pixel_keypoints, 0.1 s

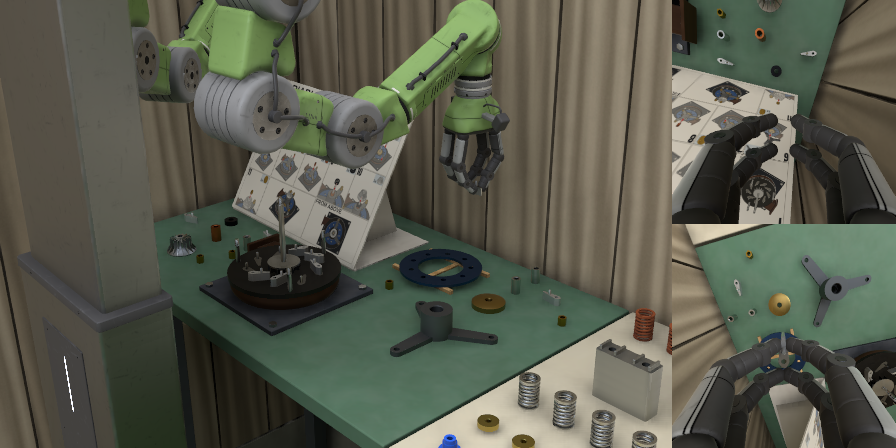R 224 -71 1552, 4 92 39, -89 21 -41, 1, tips 18 -9 147, 18 9 147, -18 5 146, -18 -6 146. L -201 -226 1942, 3 92 40, -77 -23 59, 13, tips 18 14 147, 18 -15 147, -18 -14 146, -18 14 147. Base. Camera 773, -3 -92 -40

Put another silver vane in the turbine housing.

R603320527606420526599423527t500510495i500485493m500488494r500511494 L399252500t500500500i500500500m500500500r500500500 B500500500
